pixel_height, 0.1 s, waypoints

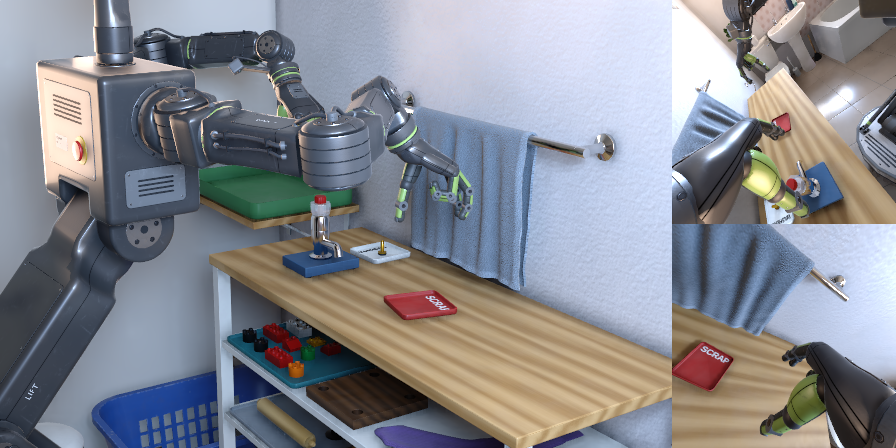R 159 456 1653, -1 100 1, 97 1 26, 92, tips 15 -7 124, 24 101 125, 6 101 125, -10 40 66, -21 39 60. L -80 427 2005, 0 100 1, -54 0 84, 96, tips 15 12 123, 23 -105 124, 6 -106 125, -10 -40 66, -21 -39 59. Base. Camera 681, 0 28 96, 100 0 0

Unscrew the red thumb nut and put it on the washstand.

R430212225500499499500t500500500i499500500m500500500r500500500l501500500 L300157242500522500481t500486501i500515501m500513500r500500500l501500500 B500500500
